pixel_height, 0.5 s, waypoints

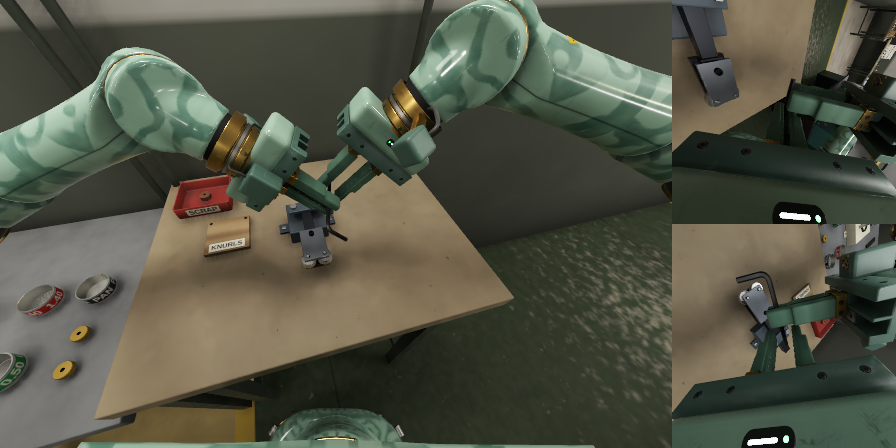R -4 216 255, -64 76 1, -76 -64 1, 22. L -11 225 228, 76 65 -1, 65 -76 0, 4. Base. Camera 390, 0 76 65, 100 0 0

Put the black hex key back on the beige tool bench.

R332186172500500500478 L327203165500500500496 B500500500
